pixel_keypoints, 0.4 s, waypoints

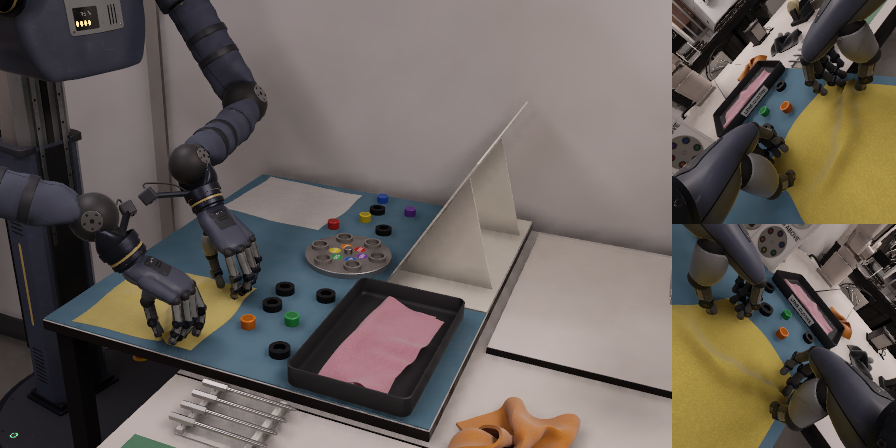R -258 168 1205, -3 92 38, 100 4 -3, 28, tips 15 24 124, 21 81 125, 4 52 126, -12 52 122, -28 56 110. L -196 107 1343, -1 90 43, -71 -31 63, 29, tips 16 -35 124, 21 -79 125, 3 -79 125, -13 -71 122, -28 -75 110. Base. Camera 670, 2 -91 -41

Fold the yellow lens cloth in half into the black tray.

R335554500327655500349657500t501511498i500494500m500496498r500507500l501506499 L387498499382582498397596501t499500501i500502500m500507500r500504500l500505499 B500500500
